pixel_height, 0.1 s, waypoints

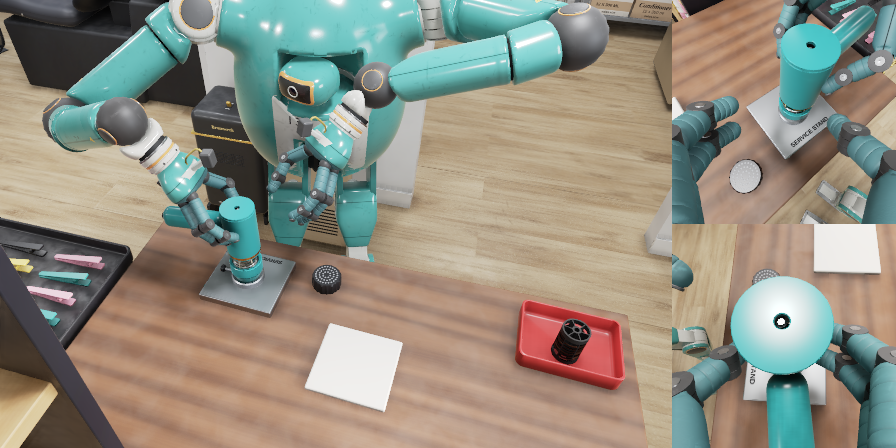R -167 612 649, 64 76 -14, -21 0 -98, 49, tips 0 -34 145, 12 34 146, -12 31 146. L -76 576 670, -61 69 -39, -54 -1 84, 71, tips 0 44 146, 12 -44 147, -12 -44 147. Base. Camera 763, 1 69 73, 100 -1 0

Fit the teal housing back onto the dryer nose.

R233225145500501499486t500524492i500478494m500482495 L286199187500500500501t500499500i500500500m500500500 B500500500
